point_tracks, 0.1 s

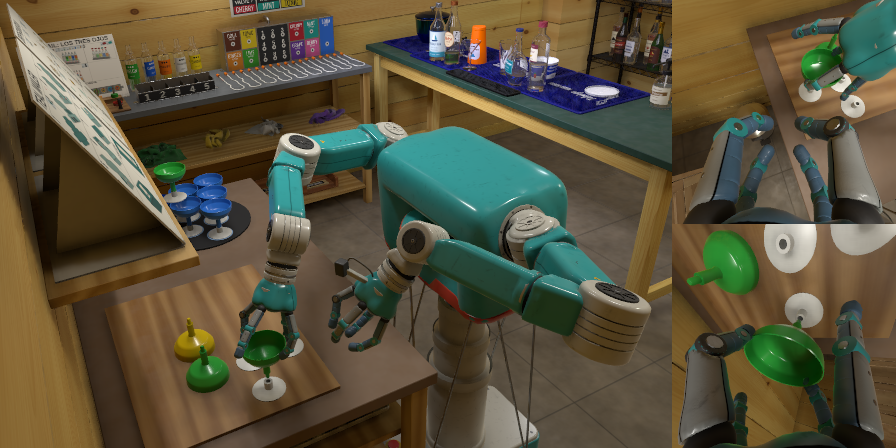R -131 225 1138, -21 97 12, 84 24 -48, 76, tips 0 -48 123, 80 0 121, 0 41 123, -76 0 122. L 14 189 1056, -60 74 31, -66 -67 33, 36, tips 0 25 123, 24 0 123, 0 -25 123, -24 0 123. Base. Camera 871, -5 -87 -49
0: (277.1, 282.5, 1.124)
1: (244.2, 336.1, 1.161)
2: (285.0, 353.4, 1.115)
3: (0.000, -0.048, 0.123)
4: (0.080, 0.000, 0.121)
5: (0.000, 0.041, 0.123)
6: (-0.076, 0.000, 0.122)
10: (386.7, 283.4, 1.018)
11: (332.5, 321.0, 1.065)
12: (354.2, 344.9, 1.046)
13: (0.000, 0.025, 0.123)
14: (0.024, 0.000, 0.123)
15: (0.000, -0.025, 0.123)
16: (-0.024, 0.000, 0.123)
base: (0.000, 0.000, 0.000)

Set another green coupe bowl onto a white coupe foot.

0: (278.0, 287.1, 1.128)
1: (248.2, 341.7, 1.161)
2: (282.3, 356.4, 1.123)
3: (0.000, -0.037, 0.122)
4: (0.083, 0.000, 0.119)
5: (0.000, 0.026, 0.120)
10: (386.7, 283.4, 1.018)
11: (332.5, 320.9, 1.065)
12: (354.0, 344.7, 1.047)
